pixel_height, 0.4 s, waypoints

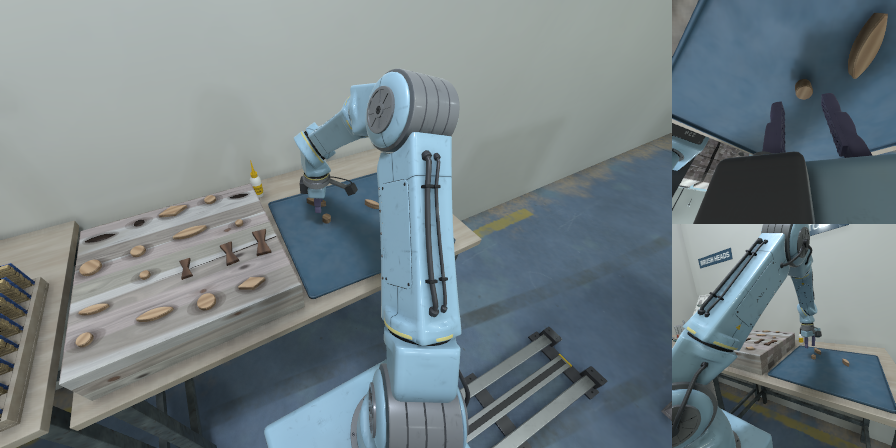R -49 548 613, 0 100 0, 5 0 100, 38. Base. Camera 628, 0 71 71, 100 0 0

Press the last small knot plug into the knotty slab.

R325209063500500500500 B500500500
